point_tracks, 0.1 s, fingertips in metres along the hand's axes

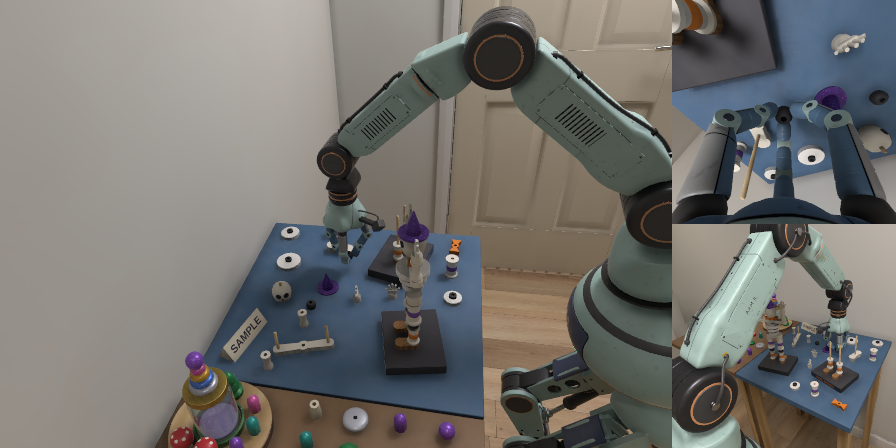R 27 67 1090, 8 80 59, -93 27 -24, 16, tips 0 -17 146, 14 8 146, -14 8 146. Base. Camera 1549, -8 -81 -59
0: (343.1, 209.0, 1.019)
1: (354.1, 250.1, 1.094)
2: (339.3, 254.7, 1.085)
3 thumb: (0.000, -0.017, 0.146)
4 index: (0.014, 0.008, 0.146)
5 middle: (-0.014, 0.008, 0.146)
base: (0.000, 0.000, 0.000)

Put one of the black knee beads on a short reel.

0: (348.8, 188.3, 0.994)
1: (356.8, 232.7, 1.067)
2: (347.8, 235.6, 1.062)
3 thumb: (0.000, -0.013, 0.145)
4 index: (0.010, 0.005, 0.144)
5 middle: (-0.010, 0.005, 0.144)
